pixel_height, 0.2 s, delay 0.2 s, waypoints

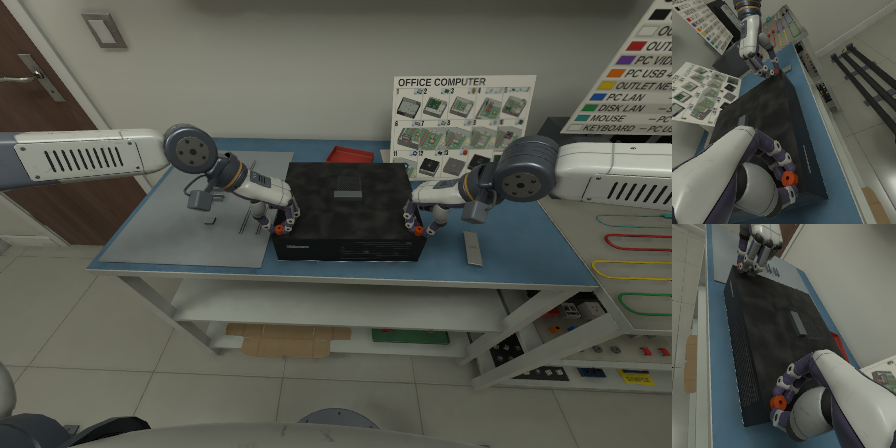R 181 401 350, 0 100 0, -73 0 69, 11, tips 14 32 124, 24 59 125, 6 59 125, -10 41 57, -22 41 51. L -122 402 353, 0 100 -1, -98 0 -21, 11, tips 14 -32 124, 24 -58 126, 6 -58 124, -10 -41 57, -22 -41 51. Base. Head 4 48. Camera 510, 0 74 67, 100 0 0

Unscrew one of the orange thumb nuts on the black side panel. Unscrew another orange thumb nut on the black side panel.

R419228108499439501489t503513496i499494498m500494498r500501499l500501499 L279226108500440500489t504485496i498507498m500503499r500500500l500500500 B500500500
